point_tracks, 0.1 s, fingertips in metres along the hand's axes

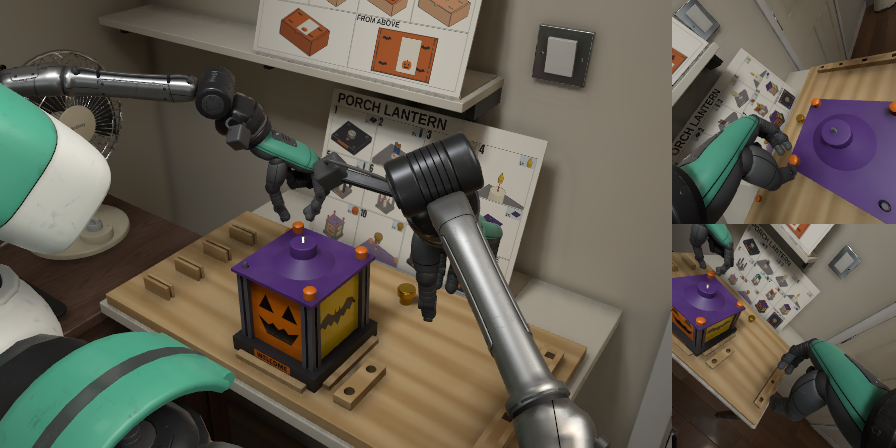R 109 76 724, 0 86 52, 42 -47 78, 40, tips 15 19 124, 24 74 126, 7 74 125, -10 40 66, -21 39 60. L -60 -19 1030, 0 86 51, -98 12 -19, 21, tips 15 -29 125, 23 -65 125, 6 -65 126, -10 -40 66, -21 -39 59. Base. Camera 1556, 0 -86 -52
0: (445.2, 195.5, 0.662)
1: (427.3, 308.7, 0.701)
2: (444.3, 278.3, 0.747)
3 thumb: (0.015, 0.019, 0.124)
4 index: (0.024, 0.074, 0.126)
5 middle: (0.007, 0.074, 0.125)
6 ring: (-0.010, 0.040, 0.066)
7 little: (-0.021, 0.039, 0.060)
10: (293.5, 138.8, 0.969)
11: (282.9, 212.3, 1.026)
12: (309.4, 209.3, 1.034)
13 thumb: (0.015, -0.029, 0.125)
14 index: (0.023, -0.065, 0.125)
15 middle: (0.006, -0.065, 0.126)
16 ring: (-0.010, -0.040, 0.066)
17 little: (-0.021, -0.039, 0.059)
base: (0.000, 0.000, 0.000)

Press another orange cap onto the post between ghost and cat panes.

0: (445.3, 195.5, 0.662)
1: (427.4, 308.7, 0.701)
2: (444.4, 278.3, 0.747)
6 ring: (-0.010, 0.041, 0.065)
7 little: (-0.021, 0.040, 0.060)
10: (293.0, 141.0, 0.970)
11: (282.5, 214.2, 1.028)
12: (308.9, 211.2, 1.036)
13 thumb: (0.015, -0.029, 0.124)
14 index: (0.023, -0.064, 0.126)
